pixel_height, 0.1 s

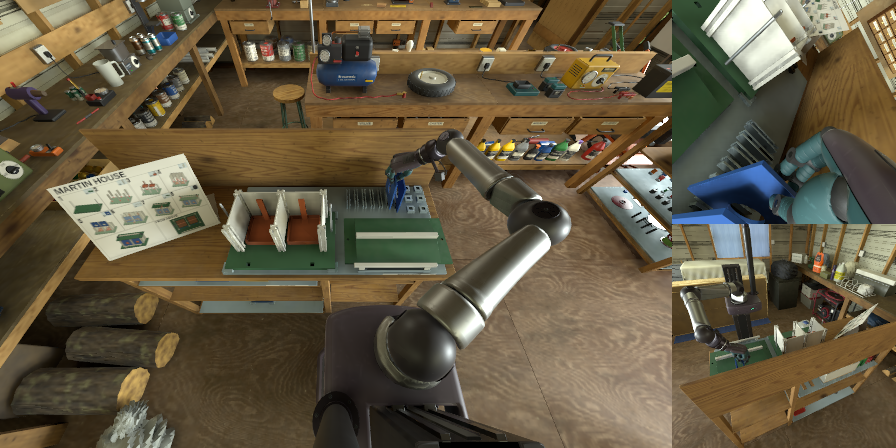R 231 636 640, -6 96 26, -100 -6 -1, 0, tips 15 39 124, 24 54 125, 3 54 125, -10 41 57, -19 36 58. Base. Head 0 56. Camera 809, 0 83 56, 100 0 0

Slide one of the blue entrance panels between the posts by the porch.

R388173217501511500500t503527487i496487494m501486492r500500499l501500500 B500500500
